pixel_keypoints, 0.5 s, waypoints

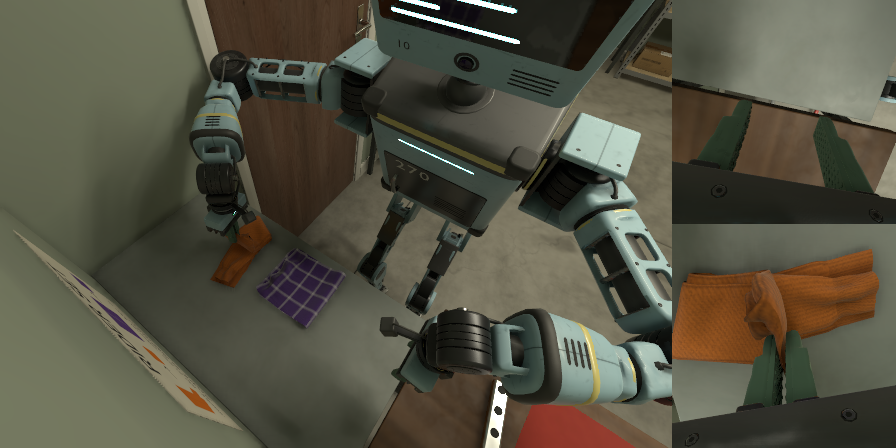R -276 34 881, -5 65 76, -36 70 -62, 5. L 134 259 618, -18 47 86, 58 -65 48, 53. Base. Camera 1617, 2 -59 -81

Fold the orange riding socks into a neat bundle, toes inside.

R387502524401535527391552516 L597688501 B500500501
